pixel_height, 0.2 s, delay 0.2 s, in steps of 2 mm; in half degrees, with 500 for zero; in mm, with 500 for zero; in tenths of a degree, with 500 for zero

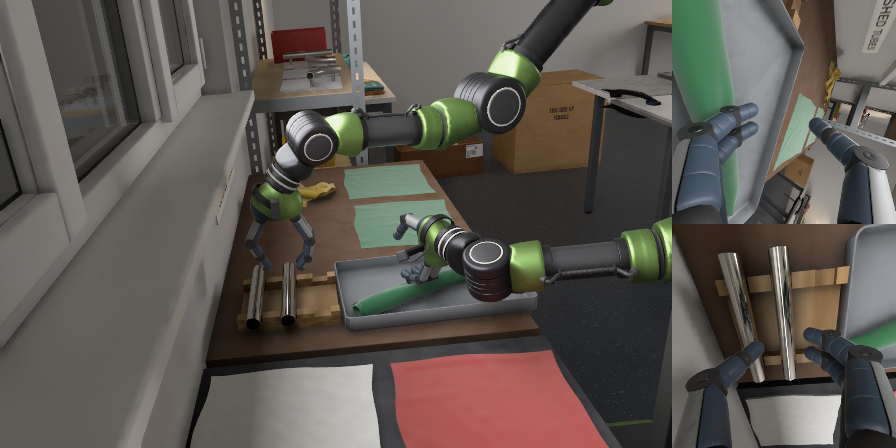R -129 472 958, 0 100 0, 100 0 6, 44, tips 0 -31 146, 12 29 147, -12 30 146. L 96 494 1002, -40 54 74, -25 -84 48, 56, tips 0 37 145, 12 -36 146, -12 -36 147. Base. Camera 1370, -3 39 92, 100 7 0

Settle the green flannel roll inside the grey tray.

R283260449500500500501t500500500i500500500m500500500 L399250436501500500504t500500500i500496500m500497500 B500500500
